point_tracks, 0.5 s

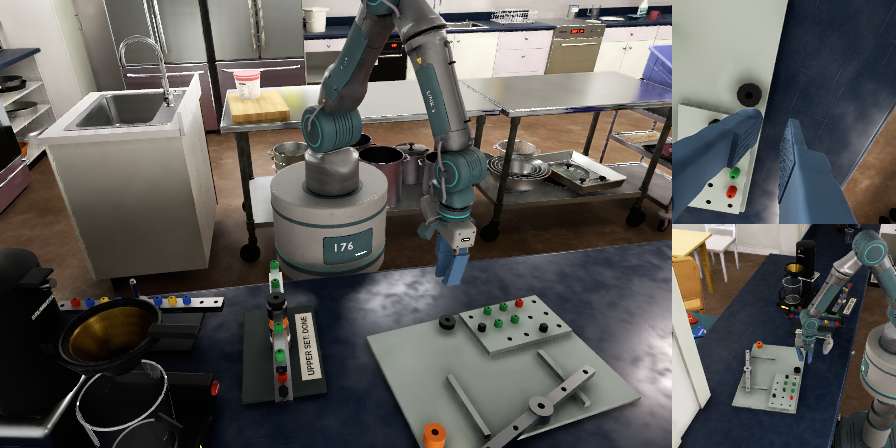R 237 107 986, 0 86 52, -24 -50 83, 23. Base. Camera 720, -1 -86 -52
0: (450.4, 225.0, 0.924)
1: (447.5, 277.5, 0.969)
2: (438.9, 266.0, 1.004)
base: (0.000, 0.000, 0.000)

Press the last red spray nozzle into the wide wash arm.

0: (511.5, 237.9, 0.947)
1: (506.6, 288.6, 0.991)
2: (495.5, 277.0, 1.026)
